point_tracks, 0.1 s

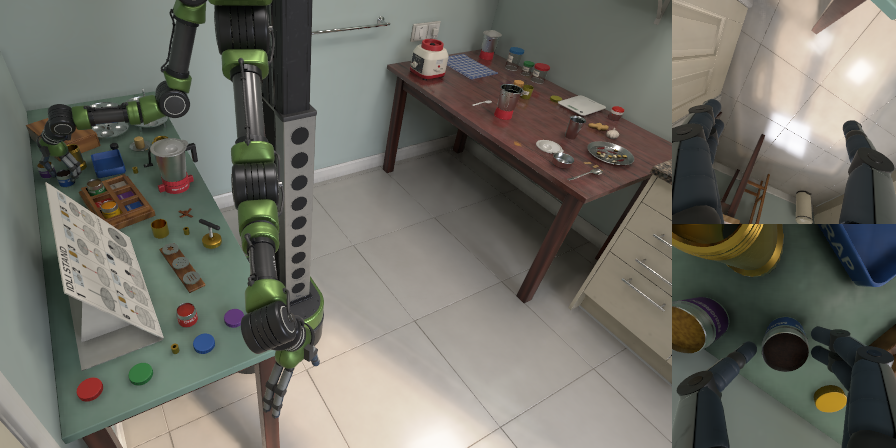R -955 -173 1587, -7 75 66, 99 15 -7, 59, tips 0 -39 146, 12 37 147, -12 37 146. L -87 336 955, -5 84 54, 56 -43 71, 126, tips 0 75 145, 12 -74 147, -12 -74 147. Base. Camera 1012, 6 -75 -66
0: (51.0, 144.0, 1.508)
1: (52.2, 172.1, 1.589)
2: (73.5, 175.3, 1.584)
3: (0.000, -0.039, 0.146)
4: (0.012, 0.037, 0.147)
5: (-0.012, 0.037, 0.146)
10: (293.6, 342.6, 0.890)
11: (314.2, 359.9, 1.007)
12: (271.0, 407.0, 0.903)
13: (0.000, 0.075, 0.145)
14: (0.012, -0.074, 0.147)
15: (-0.012, -0.074, 0.147)
base: (0.000, 0.000, 0.000)

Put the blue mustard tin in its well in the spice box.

0: (51.0, 144.0, 1.508)
1: (55.0, 172.4, 1.588)
2: (70.6, 174.8, 1.584)
3: (0.000, -0.027, 0.146)
4: (0.012, 0.025, 0.147)
5: (-0.012, 0.025, 0.146)
10: (293.6, 342.7, 0.890)
11: (314.3, 359.9, 1.007)
12: (271.0, 407.0, 0.903)
